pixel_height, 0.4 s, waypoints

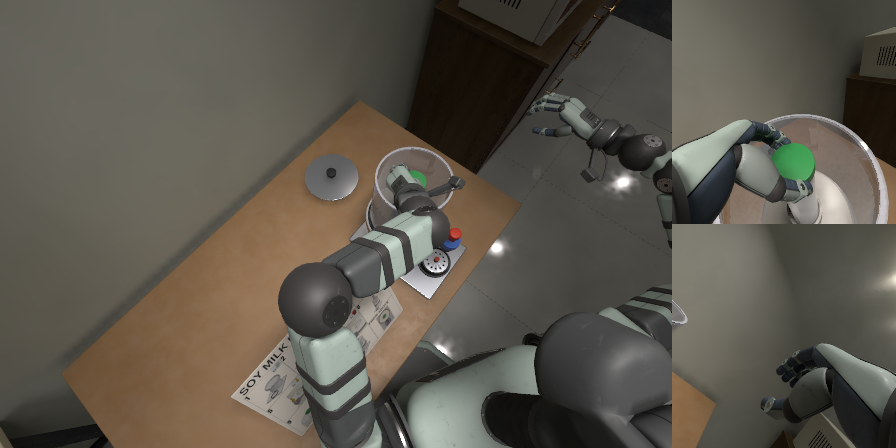R 428 622 525, -54 70 48, -45 -71 54, 32, tips 12 16 104, 18 62 105, 4 61 105, -10 62 102. L 160 692 414, 45 81 38, 62 2 -78, 50, tips 13 -7 105, 20 -69 105, 5 -70 105, -8 -36 46. Base. Camera 1030, -2 91 41, 100 3 0

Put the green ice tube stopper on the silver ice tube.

R534120408500500500501t500499500i500500500m500500500r500500500 L412182333500500500485t501482498i499509499m500510498r500500500 B500500500
